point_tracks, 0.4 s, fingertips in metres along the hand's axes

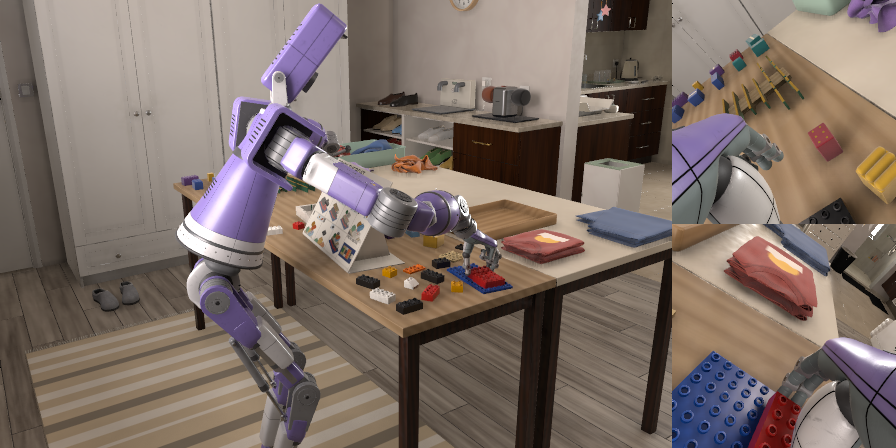R 410 129 1765, 3 95 31, 93 -14 34, 58, tips 15 11 124, 23 84 126, 6 84 125, -10 43 56. L -54 -159 2538, 3 95 30, 48 25 -84, 96, tips 15 12 123, 21 -106 124, 4 -106 125, -13 -107 122. Base. Camera 1498, -3 -95 -30
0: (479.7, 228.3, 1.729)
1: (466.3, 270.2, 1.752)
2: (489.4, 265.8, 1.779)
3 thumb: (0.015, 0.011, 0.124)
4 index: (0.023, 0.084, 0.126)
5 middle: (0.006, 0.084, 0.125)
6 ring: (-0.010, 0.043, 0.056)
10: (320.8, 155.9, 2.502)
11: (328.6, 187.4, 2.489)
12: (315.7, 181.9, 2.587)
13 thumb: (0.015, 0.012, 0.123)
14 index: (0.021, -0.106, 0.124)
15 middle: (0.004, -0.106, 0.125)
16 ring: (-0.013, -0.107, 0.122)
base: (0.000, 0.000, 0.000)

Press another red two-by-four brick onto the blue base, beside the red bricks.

0: (482.5, 230.7, 1.734)
1: (468.6, 271.5, 1.757)
2: (487.0, 269.5, 1.780)
3 thumb: (0.017, 0.038, 0.119)
4 index: (0.022, 0.070, 0.125)
5 middle: (0.006, 0.070, 0.122)
